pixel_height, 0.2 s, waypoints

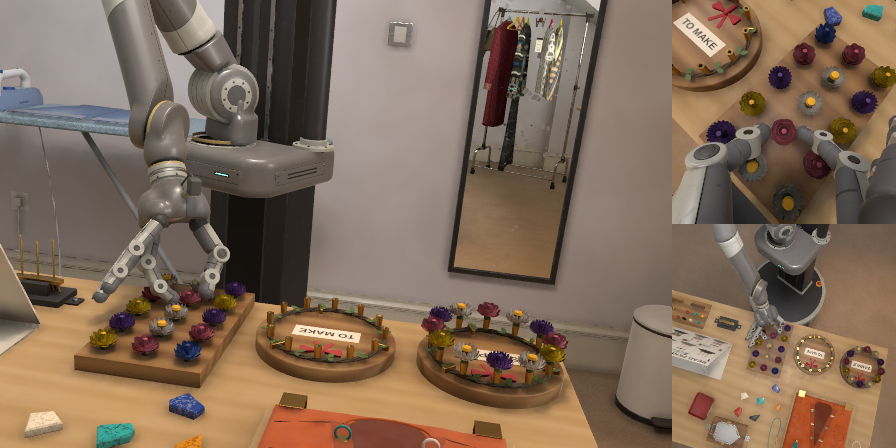R -199 405 979, 29 83 -48, -85 -2 -53, 32, tips 0 -29 176, 30 124 157, 0 26 179, -30 125 157. Camera 453, 2 28 96, 100 -8 0

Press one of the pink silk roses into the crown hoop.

R186288048500500500484t500505498i500496504m500489496r500495504
